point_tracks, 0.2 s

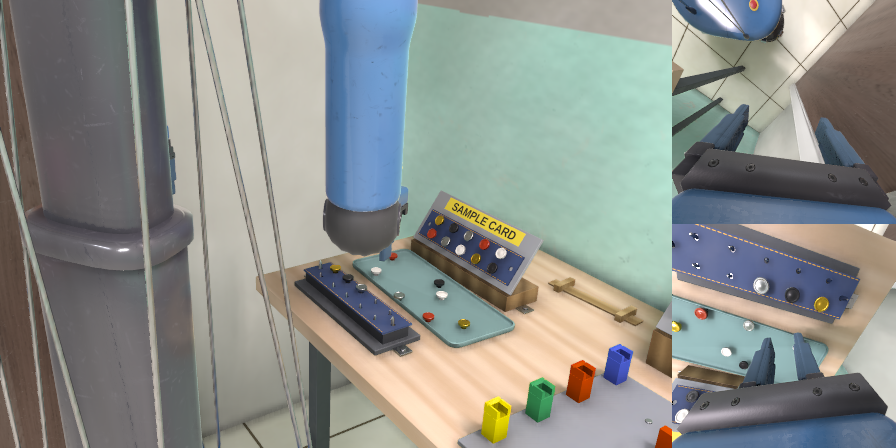R 71 46 1238, -2 92 40, -85 -22 48, 29. L -368 -76 1352, -1 92 40, -90 -19 40, 94. Base. Camera 617, 2 -92 -40
0: (377.5, 185.8, 1.190)
1: (386.7, 252.2, 1.226)
2: (362.7, 245.6, 1.249)
10: (140.0, 124.3, 1.303)
11: (123.4, 179.4, 1.374)
12: (169.6, 189.1, 1.329)
base: (0.000, 0.000, 0.000)

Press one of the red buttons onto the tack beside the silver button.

0: (381.9, 181.6, 1.210)
1: (391.7, 246.3, 1.249)
2: (366.3, 241.5, 1.266)
10: (140.0, 124.4, 1.304)
11: (123.4, 179.5, 1.375)
12: (169.6, 189.2, 1.329)
